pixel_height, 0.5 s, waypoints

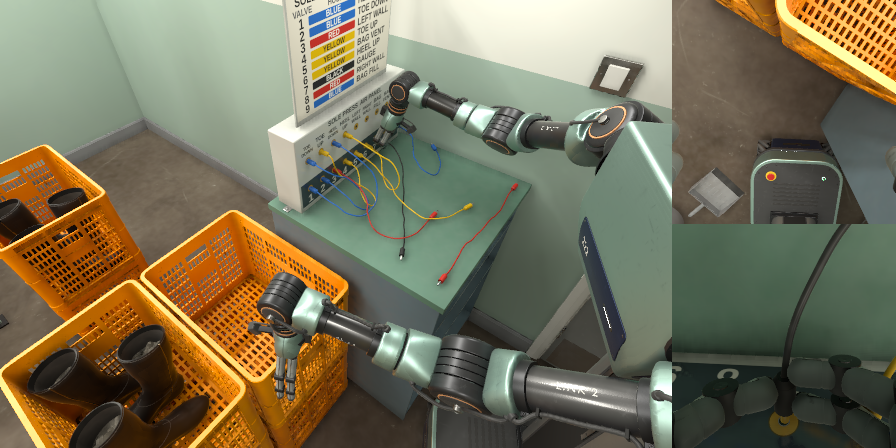R 152 747 1108, -16 96 24, -60 10 -79, 6, tips 0 -12 130, 12 10 131, -12 12 132. L -101 798 365, 0 100 0, 21 0 98, 126, tips 0 75 145, 12 -74 147, -12 -74 147. Base. Camera 823, -1 72 69, 100 2 0

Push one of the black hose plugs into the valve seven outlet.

R380140073502501501494t500516489i500489493m500486492 L295358025 B500500500
